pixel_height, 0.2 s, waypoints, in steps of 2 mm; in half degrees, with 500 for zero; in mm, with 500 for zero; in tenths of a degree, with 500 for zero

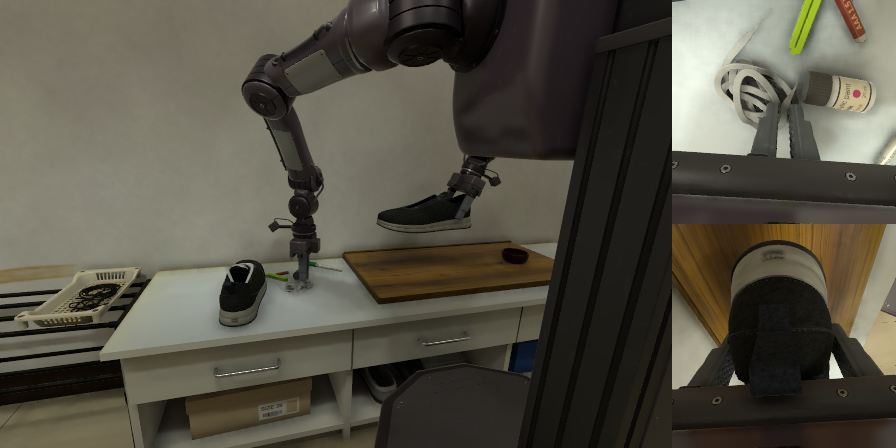R 360 207 967, -40 91 -9, 23 1 -97, 81. L -86 382 862, 0 100 0, 21 0 98, 10. Base. Camera 808, 1 25 97, 100 -2 0

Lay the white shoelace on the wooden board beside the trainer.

R450211301500500501490 L303276212501500500490 B500500500
